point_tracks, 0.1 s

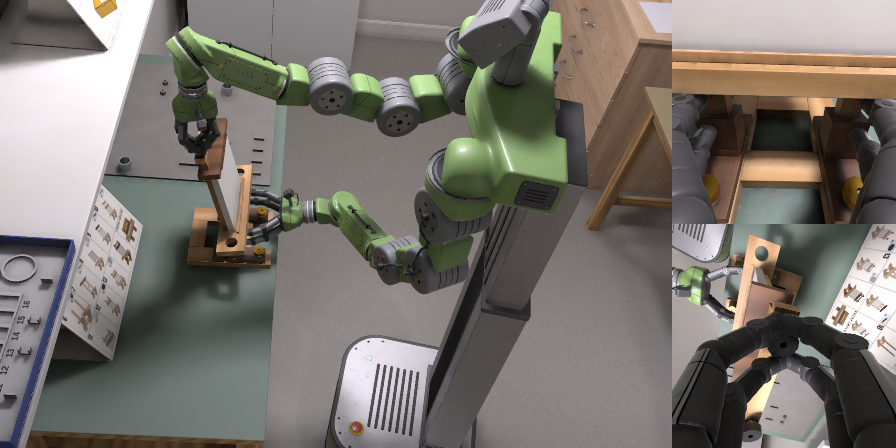R -309 -179 1651, -7 66 75, -94 21 -27, 0, tips 20 -6 146, 18 3 145, -18 4 146, -18 -2 145. L -234 -19 1945, -99 8 8, -1 -76 65, 124, tips 18 70 147, 18 -70 147, -18 -70 147, -18 70 147. Base. Camera 1579, 10 -65 -76
0: (193.4, 101.5, 1.561)
1: (201.7, 142.5, 1.654)
2: (192.8, 144.1, 1.648)
3: (0.020, -0.006, 0.146)
4: (0.018, 0.003, 0.145)
5: (-0.018, 0.004, 0.146)
6: (-0.018, -0.002, 0.145)
10: (291.5, 212.4, 1.936)
11: (248.3, 195.9, 1.992)
12: (244.6, 237.0, 1.899)
13: (0.018, 0.070, 0.147)
14: (0.018, -0.070, 0.147)
15: (-0.018, -0.070, 0.147)
16: (-0.018, 0.070, 0.147)
base: (0.000, 0.000, 0.000)

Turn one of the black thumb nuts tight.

0: (193.2, 101.6, 1.560)
1: (201.5, 143.9, 1.650)
2: (192.7, 142.5, 1.651)
3: (0.019, 0.004, 0.142)
4: (0.018, -0.007, 0.140)
5: (-0.018, -0.007, 0.140)
6: (-0.018, 0.007, 0.140)
10: (291.2, 212.4, 1.936)
11: (248.1, 196.1, 1.992)
12: (244.3, 236.8, 1.900)
13: (0.019, 0.070, 0.147)
14: (0.018, -0.069, 0.147)
15: (-0.018, -0.071, 0.147)
16: (-0.018, 0.071, 0.147)
